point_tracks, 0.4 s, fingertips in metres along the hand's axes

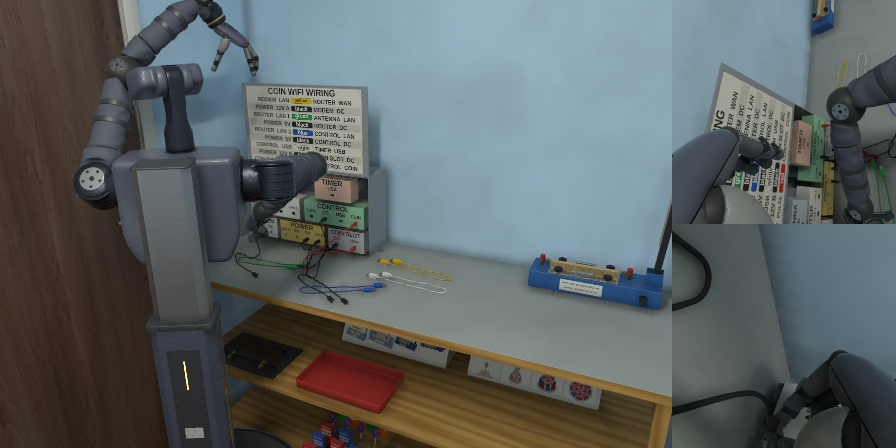R -279 37 2198, 37 44 82, -87 -14 48, 0, tips 18 37 124, 16 58 125, 7 45 63, -10 43 56, -22 42 51. L -308 -467 1713, -13 87 48, -98 -5 -18, 96, tips 15 12 123, 21 -106 124, 4 -106 125, -13 -107 122, -28 -104 102. Base. Camera 1599, -3 -94 -35
0: (247.6, 218.8, 2.100)
1: (265.1, 233.0, 2.193)
2: (261.0, 232.2, 2.203)
3 thumb: (0.018, 0.037, 0.124)
4 index: (0.016, 0.058, 0.125)
5 middle: (0.007, 0.045, 0.063)
6 ring: (-0.010, 0.043, 0.056)
7 little: (-0.022, 0.042, 0.051)
10: (235.2, 27.7, 1.655)
11: (213.7, 66.6, 1.703)
12: (252.6, 70.6, 1.723)
13 thumb: (0.015, 0.012, 0.123)
14 index: (0.021, -0.106, 0.124)
15 middle: (0.004, -0.106, 0.125)
16 ring: (-0.013, -0.107, 0.122)
17 little: (-0.028, -0.104, 0.102)
base: (0.000, 0.000, 0.000)

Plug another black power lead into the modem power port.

0: (248.5, 219.4, 2.104)
1: (265.9, 233.4, 2.198)
2: (261.8, 232.6, 2.207)
3 thumb: (0.016, 0.048, 0.120)
4 index: (0.017, 0.047, 0.121)
5 middle: (0.007, 0.046, 0.062)
6 ring: (-0.010, 0.044, 0.055)
10: (235.1, 27.6, 1.655)
11: (213.6, 66.6, 1.702)
12: (252.5, 70.5, 1.723)
